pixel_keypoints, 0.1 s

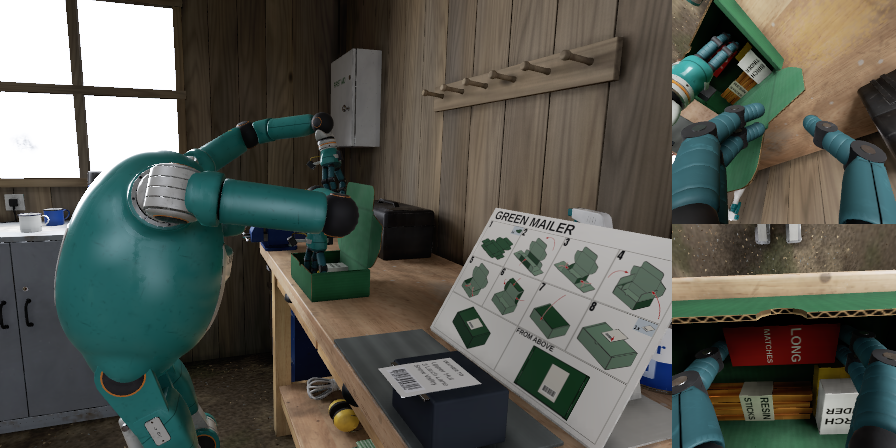R -55 160 1237, -1 99 16, -32 -15 93, 110, tips 0 -66 145, 12 61 147, -12 61 147. L 8 -96 1381, 22 97 -4, 44 -6 89, 39, tips 0 29 145, 12 -28 146, -12 -28 147. Base. Camera 375, 1 -99 -16

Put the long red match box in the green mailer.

R480520500487592497474573503t500499501i500504500m500504500 L493400500506454503496454497t500500500i500501500m500500500
